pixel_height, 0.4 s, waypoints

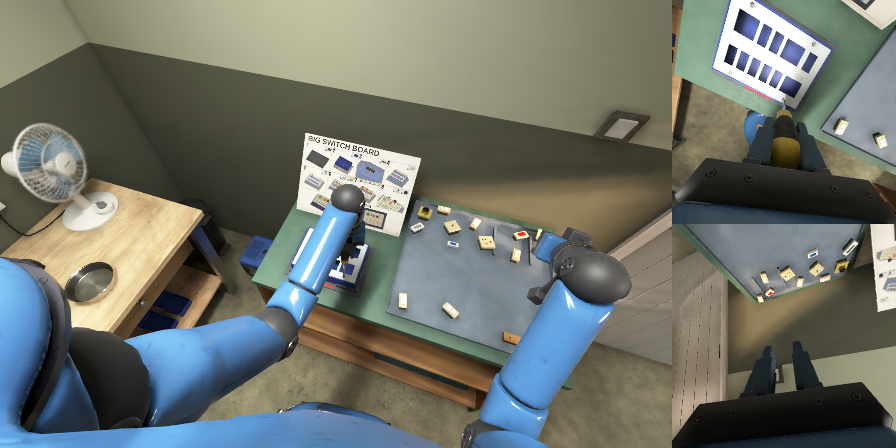R 459 535 351, 38 62 69, -87 0 49, 26. L 26 735 447, 0 100 0, 100 0 -5, 30. Base. Camera 945, 0 80 60, 100 0 0

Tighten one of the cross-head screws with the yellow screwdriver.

R551241410 L344252207500520500471 B500500500
